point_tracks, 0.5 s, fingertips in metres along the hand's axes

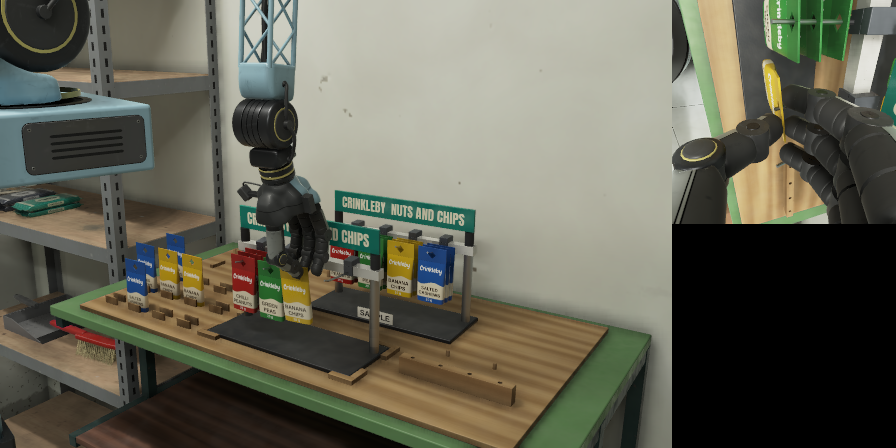R -66 73 1298, 18 86 47, 59 -48 65, 0, tips 0 -12 176, 30 6 178, 0 9 179, -30 7 177. Camera 614, 0 -96 -26
0: (284.9, 205.7, 1.241)
1: (295.7, 265.8, 1.291)
2: (302.5, 260.2, 1.304)
3 thumb: (0.000, -0.012, 0.176)
4 index: (0.030, 0.006, 0.178)
5 middle: (0.000, 0.009, 0.179)
6 ring: (-0.030, 0.007, 0.177)

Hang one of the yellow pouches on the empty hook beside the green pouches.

0: (292.7, 208.0, 1.261)
1: (302.9, 267.1, 1.311)
2: (309.6, 261.5, 1.324)
3 thumb: (0.000, -0.008, 0.174)
4 index: (0.030, 0.005, 0.178)
5 middle: (0.000, 0.004, 0.177)
